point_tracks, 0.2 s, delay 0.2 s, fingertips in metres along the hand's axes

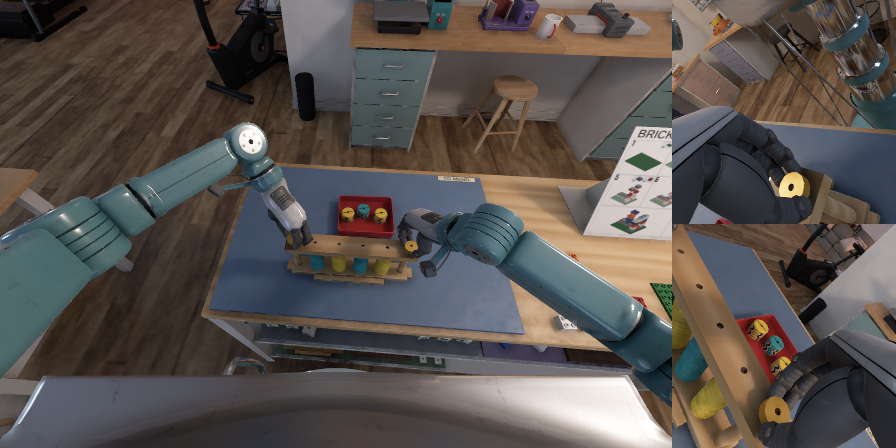R 166 48 604, 0 56 83, -35 -77 53, 19, tips 14 29 124, 24 63 125, 6 64 125. L -97 30 616, 0 56 83, -76 -54 36, 19, tips 16 -29 124, 24 -63 125, 6 -63 125. Base. Head 0 56. Camera 687, 0 -56 -83
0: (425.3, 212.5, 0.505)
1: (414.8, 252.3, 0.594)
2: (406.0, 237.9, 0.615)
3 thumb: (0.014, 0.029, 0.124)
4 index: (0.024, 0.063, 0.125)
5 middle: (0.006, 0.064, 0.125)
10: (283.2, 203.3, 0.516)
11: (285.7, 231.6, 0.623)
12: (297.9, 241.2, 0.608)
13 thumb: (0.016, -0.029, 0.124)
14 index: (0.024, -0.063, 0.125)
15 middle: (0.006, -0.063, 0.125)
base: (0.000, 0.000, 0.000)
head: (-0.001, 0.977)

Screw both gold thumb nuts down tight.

0: (425.0, 212.2, 0.506)
1: (407.8, 248.5, 0.599)
2: (412.5, 240.5, 0.611)
3 thumb: (0.017, 0.045, 0.119)
4 index: (0.023, 0.055, 0.122)
5 middle: (0.006, 0.058, 0.122)
10: (283.2, 202.9, 0.517)
11: (292.3, 231.7, 0.623)
12: (290.5, 240.9, 0.609)
13 thumb: (0.015, -0.044, 0.120)
14 index: (0.023, -0.056, 0.123)
15 middle: (0.006, -0.055, 0.121)
head: (-0.003, 0.977)
